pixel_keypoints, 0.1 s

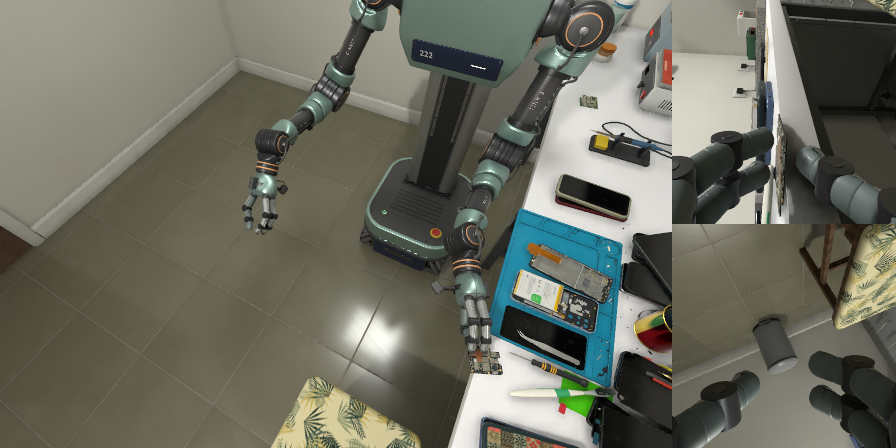R -223 7 929, -22 97 7, 78 22 -59, 29, tips 0 -24 145, 12 23 146, -12 23 146. L 282 247 683, -7 89 -45, 4 45 89, 14, tips 0 16 145, 12 -14 147, -12 -16 147. Camera 1478, -4 -55 -84

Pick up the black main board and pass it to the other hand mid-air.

R428439500412499503426506497t500500500i500500500m500500500 L631594500635681494639678506t500495500i500506500m500505500
